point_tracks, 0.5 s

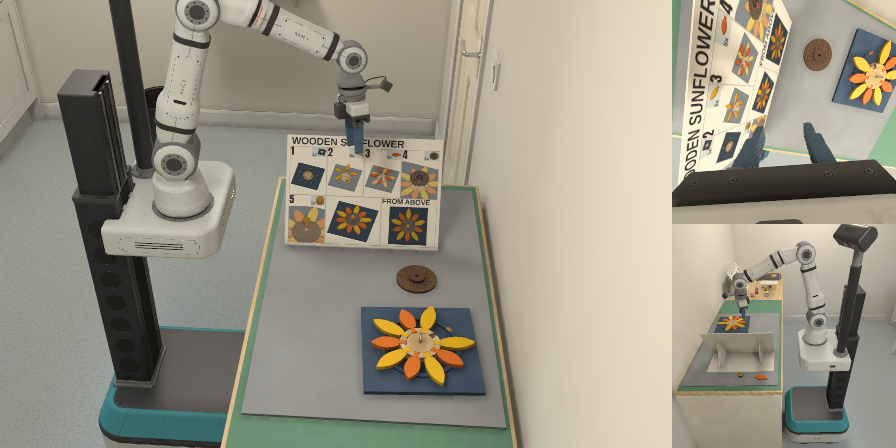R 47 -199 1924, 5 89 45, 32 41 -85, 50. Base. Camera 1339, 1 -79 -61
0: (351.9, 97.9, 1.870)
1: (349.2, 139.5, 1.953)
2: (358.6, 148.4, 1.894)
base: (0.000, 0.000, 0.000)

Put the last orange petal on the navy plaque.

0: (333.3, 75.3, 1.954)
1: (337.4, 112.1, 2.049)
2: (330.0, 123.5, 1.994)
